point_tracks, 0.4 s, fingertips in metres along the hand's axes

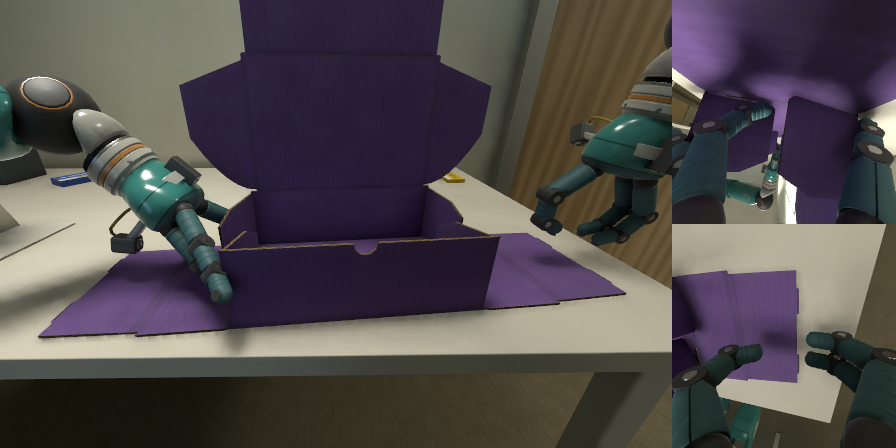R 299 16 364, -21 86 47, 97 14 18, 42, tips 0 -30 129, 12 29 130, -12 29 130. L -99 42 337, 73 62 27, -10 -30 95, 126, tips 0 89 139, 12 -22 145, -12 -108 124. Base. Head 0 24. Camera 198, 0 -91 -41
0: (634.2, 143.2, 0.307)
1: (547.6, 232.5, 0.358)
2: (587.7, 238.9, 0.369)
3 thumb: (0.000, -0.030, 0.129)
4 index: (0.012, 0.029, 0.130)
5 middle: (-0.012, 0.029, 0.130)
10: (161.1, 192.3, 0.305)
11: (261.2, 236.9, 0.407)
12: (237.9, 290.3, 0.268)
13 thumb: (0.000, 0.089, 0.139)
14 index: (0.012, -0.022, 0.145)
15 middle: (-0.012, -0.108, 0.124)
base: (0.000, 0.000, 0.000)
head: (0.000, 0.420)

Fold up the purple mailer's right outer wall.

0: (629.6, 150.4, 0.311)
1: (544.4, 237.8, 0.362)
2: (584.3, 243.8, 0.374)
3 thumb: (0.000, -0.031, 0.129)
4 index: (0.012, 0.030, 0.131)
10: (160.1, 202.7, 0.302)
11: (259.5, 244.9, 0.404)
12: (236.2, 305.2, 0.272)
13 thumb: (0.000, 0.083, 0.142)
14 index: (0.012, -0.024, 0.146)
15 middle: (-0.012, -0.107, 0.124)
